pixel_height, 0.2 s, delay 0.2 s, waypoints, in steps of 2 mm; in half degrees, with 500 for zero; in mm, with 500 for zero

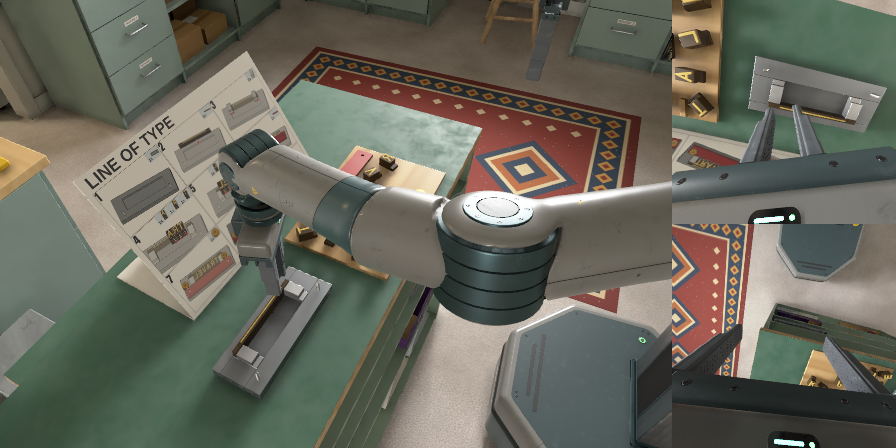R 375 509 888, 0 100 0, -37 0 -93, 128. L -123 687 497, 0 100 0, -12 0 -99, 29. Camera 1604, -2 74 67, 100 3 0

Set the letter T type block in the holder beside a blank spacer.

R537054547500500500500 L299226458501458500500
